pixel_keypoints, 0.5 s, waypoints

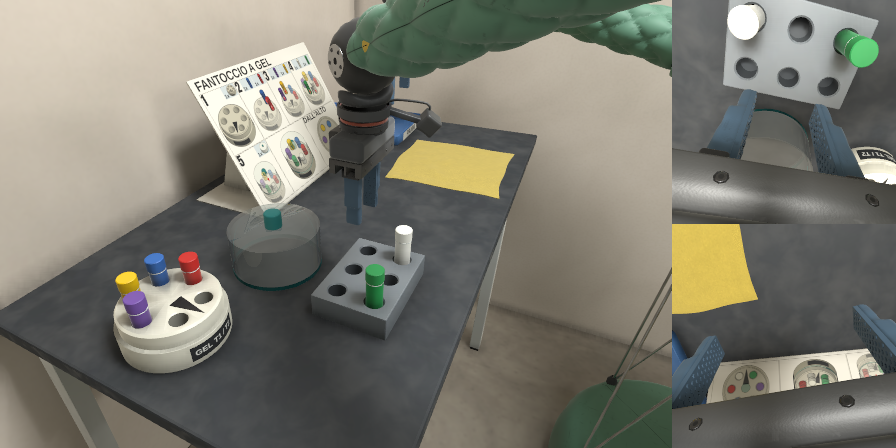R 121 -268 882, 3 85 53, -37 50 -78, 110. L 39 -25 645, 2 85 53, -47 48 -74, 46. Base. Camera 474, -3 -85 -53

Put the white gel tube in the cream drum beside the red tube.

R562200500568286500551312500 L573364542559493539576463536
